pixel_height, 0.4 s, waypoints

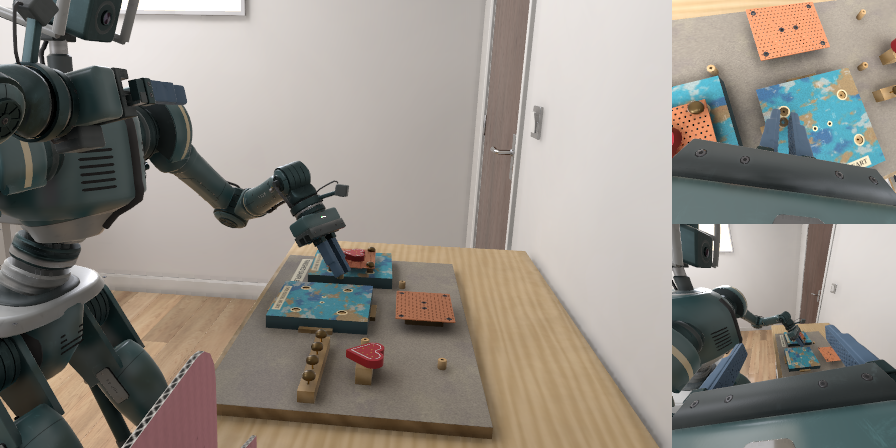R -230 41 664, 27 7 96, 94 -24 -24, 110. L 18 375 1096, 49 80 -34, -57 1 -82, 13. Base. Camera 458, 1 25 97, 100 -2 0

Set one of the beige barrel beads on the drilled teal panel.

R129106416 L339270077500501500495
